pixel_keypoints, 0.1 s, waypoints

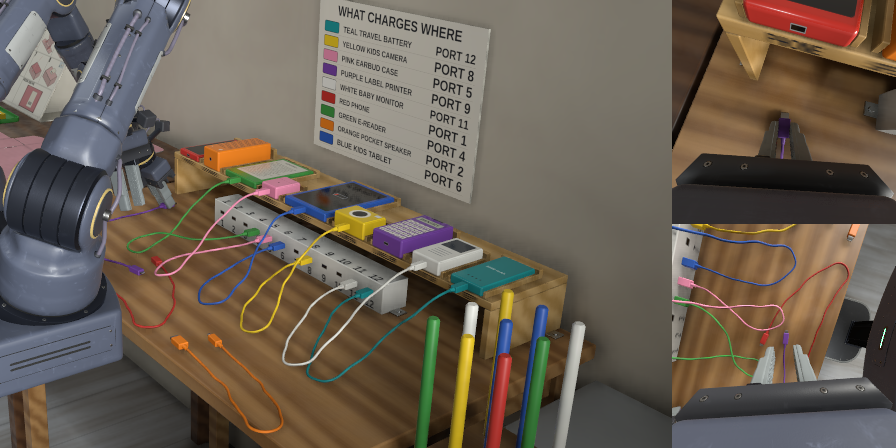R -368 -41 1629, 18 96 22, -48 28 -83, 26. L -376 -52 1996, 27 69 67, 77 26 -58, 16. Base. Camera 696, 5 -93 -35

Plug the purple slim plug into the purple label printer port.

R277397513300488510281498512 L308404500333465502327461498 B500500500
